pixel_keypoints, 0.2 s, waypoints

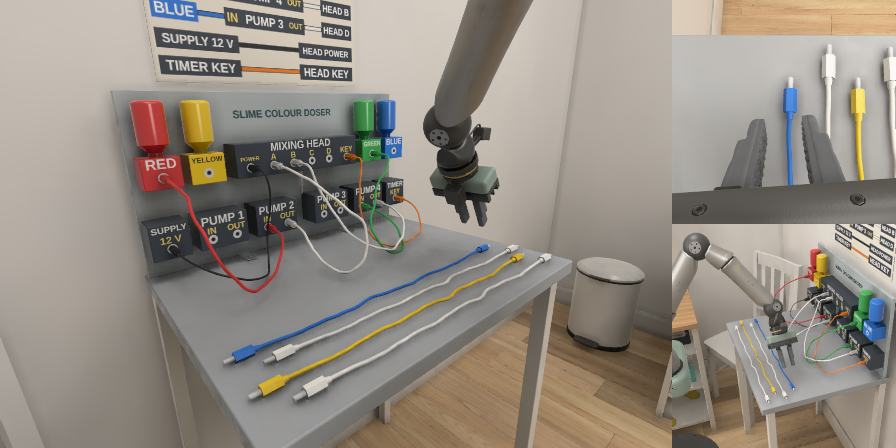R 280 -13 722, 43 68 59, 69 18 -70, 26. Camera 287, -4 -96 -28

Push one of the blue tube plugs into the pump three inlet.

R622442525628503518648510515
